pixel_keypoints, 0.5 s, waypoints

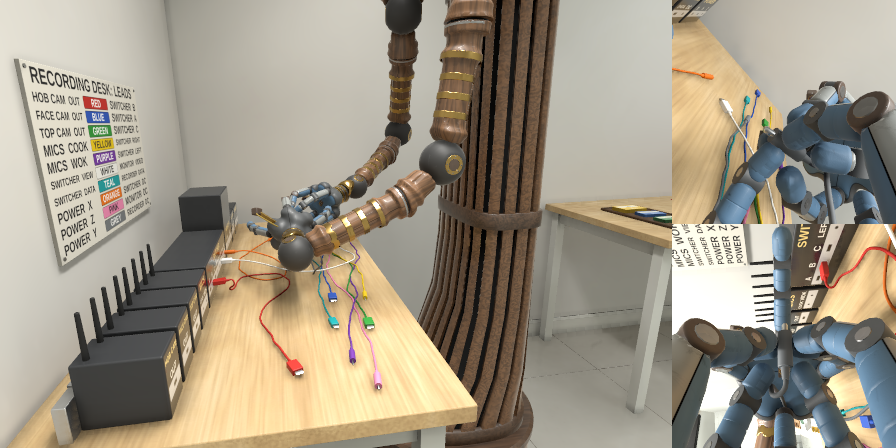R -120 -24 1177, -66 37 -65, 64 73 -23, 25, tips 0 -22 179, 24 1 178, 0 23 179, -25 0 179. L -137 -19 1175, -16 -31 94, -15 -93 -33, 5, tips 0 12 162, 115 0 177, 0 -13 162, -116 0 177. Base. Camera 436, -3 -97 -25

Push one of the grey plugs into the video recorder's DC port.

R486468496456483494460492498t500508500i494499501m500494499r510500500 L455508500452485501454493499t500494496i500500500m499510493r500500500 B500500500
